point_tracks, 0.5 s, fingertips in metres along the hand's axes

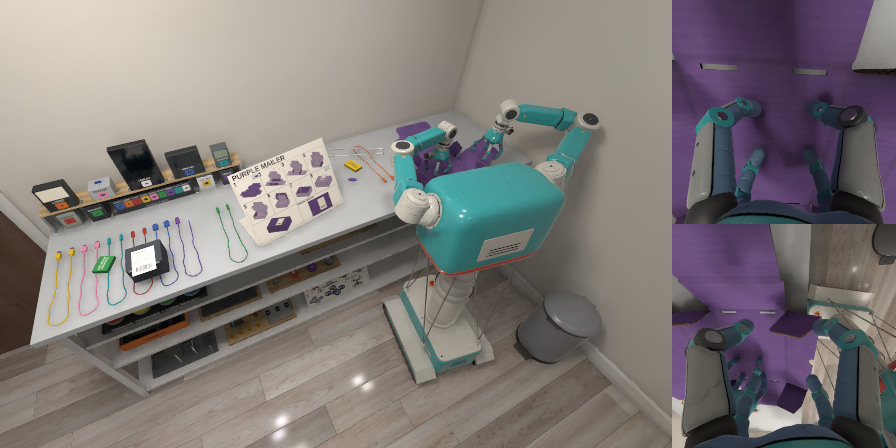R 684 -325 1459, -14 66 74, -38 65 -66, 85, tips 0 -50 123, 48 0 123, 0 48 123, -49 0 123. L 498 -270 1567, 1 69 73, -94 -23 23, 70, tips 0 42 123, 41 0 123, 0 -41 123, -41 0 123. Base. Camera 973, 0 -69 -73
0: (496.7, 129.7, 1.371)
1: (484.1, 147.0, 1.493)
2: (482.5, 158.4, 1.424)
3 thumb: (0.000, -0.050, 0.123)
4 index: (0.048, 0.000, 0.123)
5 middle: (0.000, 0.048, 0.123)
6 ring: (-0.049, 0.000, 0.123)
10: (441.0, 147.7, 1.480)
11: (426.2, 166.8, 1.577)
12: (444.8, 170.3, 1.556)
13 thumb: (0.000, 0.042, 0.123)
14 index: (0.041, 0.000, 0.123)
15 middle: (0.000, -0.041, 0.123)
16 ring: (-0.041, 0.000, 0.123)
base: (0.000, 0.000, 0.000)

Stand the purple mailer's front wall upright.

0: (486.1, 151.5, 1.368)
1: (476.2, 163.2, 1.497)
2: (472.8, 179.1, 1.436)
3 thumb: (0.000, -0.052, 0.123)
4 index: (0.052, 0.000, 0.123)
5 middle: (0.000, 0.053, 0.123)
6 ring: (-0.052, 0.000, 0.123)
10: (440.6, 149.8, 1.487)
11: (425.8, 168.7, 1.585)
12: (444.4, 172.2, 1.564)
14 index: (0.053, 0.000, 0.125)
15 middle: (0.000, -0.042, 0.124)
16 ring: (-0.052, 0.000, 0.125)
